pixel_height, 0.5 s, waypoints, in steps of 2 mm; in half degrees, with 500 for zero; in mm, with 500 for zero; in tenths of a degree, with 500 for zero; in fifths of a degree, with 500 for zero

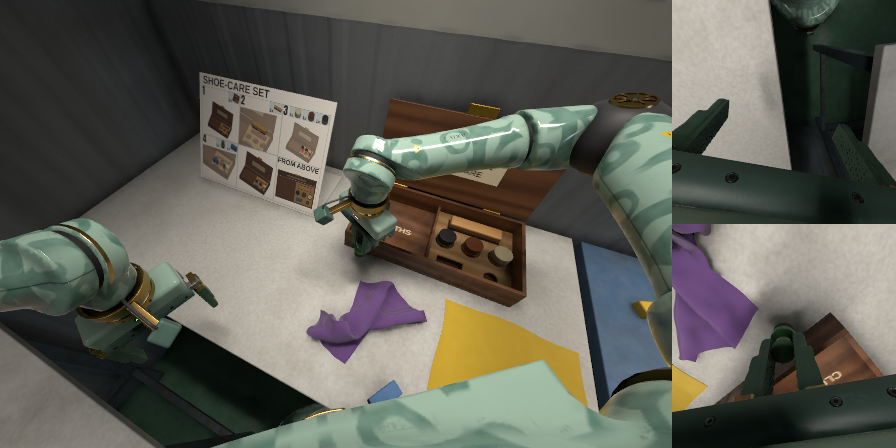R 56 447 295, 0 100 -1, -58 1 81, 20. L -260 422 117, 0 100 0, -70 0 -71, 110. Base. Head -12 52. Camera 1348, 0 79 61, 100 0 0

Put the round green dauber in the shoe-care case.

R361242451500500500480 L219330457501567500500 B500500500 E500500
